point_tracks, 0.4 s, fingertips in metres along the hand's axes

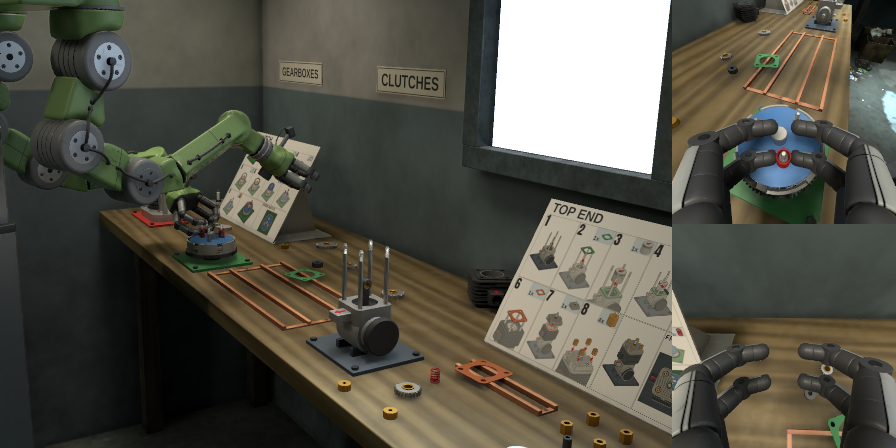R -71 -101 1916, 67 48 56, 54 20 -82, 27, tips 19 -22 130, 18 22 130, -18 22 131, -18 -22 130. L -329 12 1928, 61 69 -38, -65 17 -74, 12, tips 19 14 131, 18 -14 131, -18 -14 130, -18 14 131. Base. Camera 548, 1 -97 -23
0: (273.0, 158.0, 1.848)
1: (302.3, 181.7, 1.935)
2: (311.8, 184.7, 1.897)
3 thumb: (0.019, -0.022, 0.130)
4 index: (0.018, 0.022, 0.130)
5 middle: (-0.018, 0.022, 0.131)
6 ring: (-0.018, -0.022, 0.130)
10: (180.7, 196.0, 1.974)
11: (201.1, 228.9, 1.916)
12: (210.8, 226.7, 1.940)
13 thumb: (0.019, 0.014, 0.131)
14 index: (0.018, -0.014, 0.131)
15 middle: (-0.018, -0.014, 0.130)
16 ring: (-0.018, 0.014, 0.131)
base: (0.000, 0.000, 0.000)

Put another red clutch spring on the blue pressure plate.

0: (273.1, 158.0, 1.848)
1: (302.3, 181.7, 1.935)
2: (311.9, 184.7, 1.897)
4 index: (0.018, 0.021, 0.130)
5 middle: (-0.018, 0.021, 0.130)
10: (180.6, 196.1, 1.975)
11: (198.2, 229.6, 1.910)
12: (213.4, 226.2, 1.947)
13 thumb: (0.019, 0.023, 0.131)
14 index: (0.018, -0.023, 0.131)
15 middle: (-0.018, -0.023, 0.130)
16 ring: (-0.018, 0.024, 0.129)
